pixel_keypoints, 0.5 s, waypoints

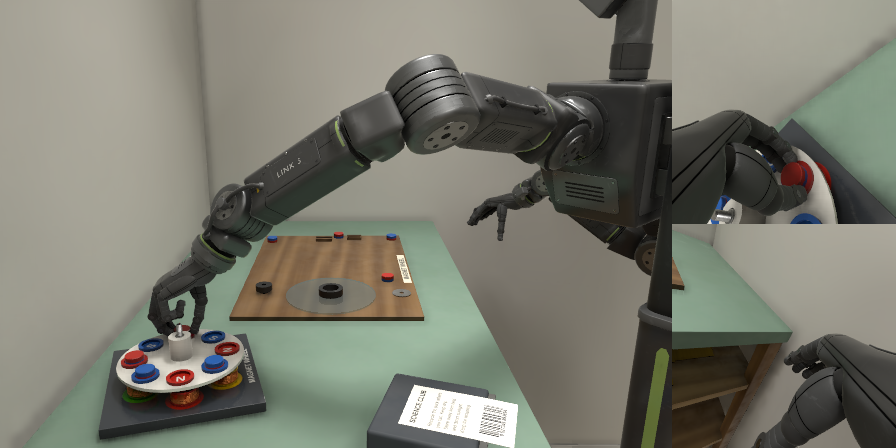R 391 14 1465, -35 91 23, -58 -40 71, 81, tips 13 -10 103, 18 89 104, 3 90 105, -11 90 102, -24 88 86. L -229 152 828, -1 96 28, 99 -2 12, 20, tips 12 -21 105, 20 -54 106, 5 -54 106, -8 -34 54, -17 -33 49. Base. Camera 430, -1 -96 -27

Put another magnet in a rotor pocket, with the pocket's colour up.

R666443500 L340538500358652500334653501t500499499i500501499m500502499r500500501l500500500 B500500499
